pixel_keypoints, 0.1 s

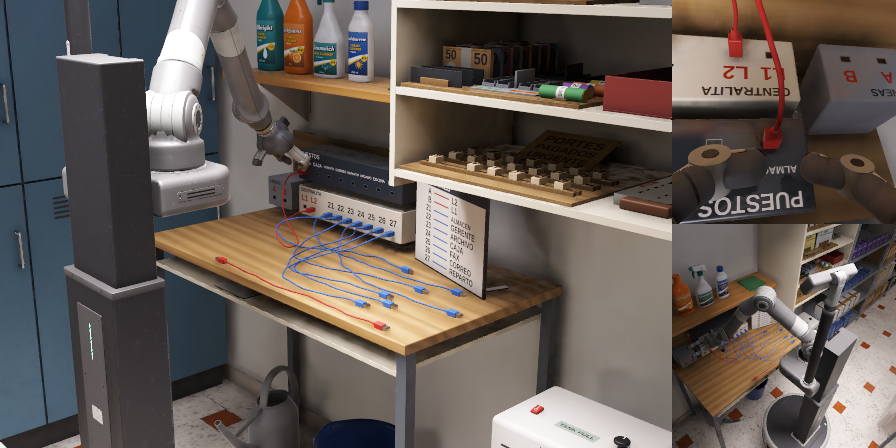R -123 -176 2624, 40 51 76, -75 -30 59, 22, tips 0 -24 158, 30 123 158, 0 22 160, -30 124 157. Camera 1544, 0 -96 -27

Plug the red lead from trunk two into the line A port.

R442376502466415501454409503t500499500i500502499m500500500r500500501
